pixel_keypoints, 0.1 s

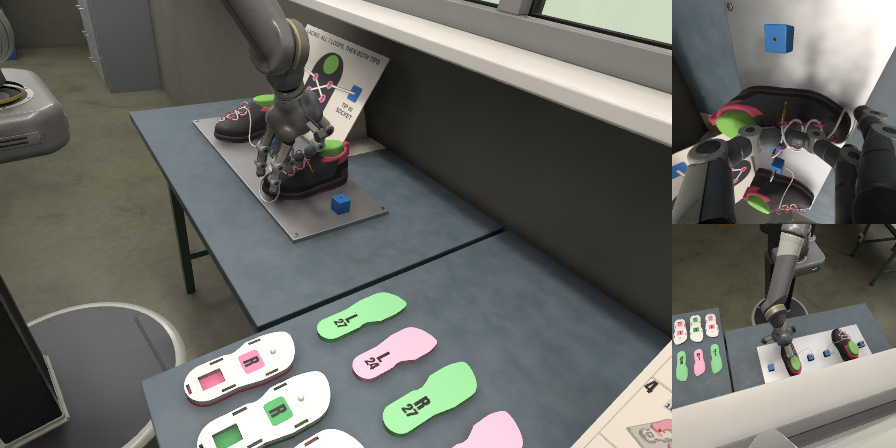R -71 -150 929, 9 53 84, -82 52 -24, 4, tips 0 -15 158, 30 99 174, 0 11 160, -30 98 174. Base. Camera 532, 9 -81 -58

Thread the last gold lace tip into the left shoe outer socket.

R464344486475394495462404491t500496500i500520488m500506500r500519488 B500500500
